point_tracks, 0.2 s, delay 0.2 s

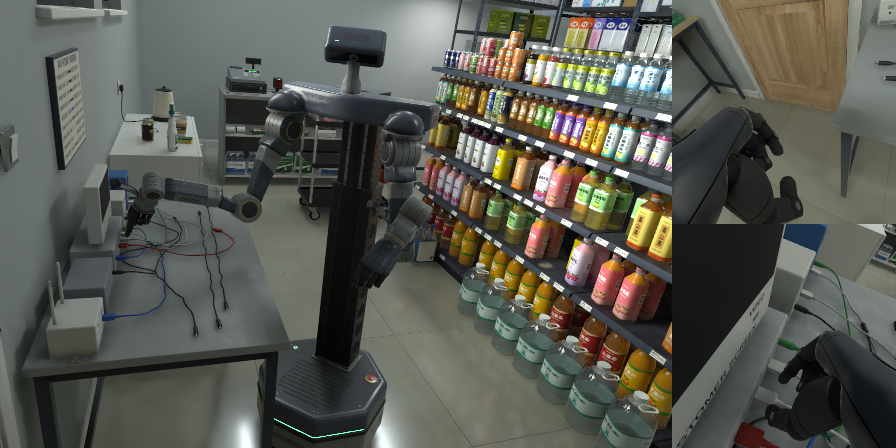R -686 22 1594, -43 88 22, -30 -37 88, 15, tips 15 26 125, 15 68 125, 6 44 73, -10 41 65, -21 39 59. L 57 154 1245, -40 78 48, 46 -29 84, 14, tips 17 -27 107, 17 -68 108, 6 -44 74, -10 -40 66, -22 -39 59. Base. Camera 752, 10 -92 -37
0: (139.7, 197.3, 1.568)
1: (127.0, 231.6, 1.578)
2: (127.8, 227.6, 1.609)
3: (0.015, 0.026, 0.125)
4: (0.015, 0.068, 0.125)
5: (0.006, 0.044, 0.073)
6: (-0.010, 0.041, 0.065)
7: (-0.021, 0.039, 0.059)
10: (377.6, 247.6, 1.187)
11: (359.8, 280.2, 1.259)
12: (354.3, 285.3, 1.231)
13: (0.017, -0.027, 0.107)
14: (0.017, -0.068, 0.108)
15: (0.006, -0.044, 0.074)
16: (-0.010, -0.040, 0.066)
17: (-0.022, -0.039, 0.059)
base: (0.000, 0.000, 0.000)

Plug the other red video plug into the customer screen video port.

0: (140.4, 196.4, 1.566)
1: (127.7, 230.8, 1.577)
2: (128.5, 226.7, 1.608)
3: (0.015, 0.024, 0.125)
4: (0.015, 0.070, 0.126)
5: (0.006, 0.044, 0.074)
6: (-0.010, 0.040, 0.066)
10: (377.7, 247.6, 1.187)
11: (359.9, 280.2, 1.259)
12: (354.3, 285.3, 1.230)
13: (0.017, -0.026, 0.107)
15: (0.006, -0.044, 0.075)
17: (-0.021, -0.039, 0.059)
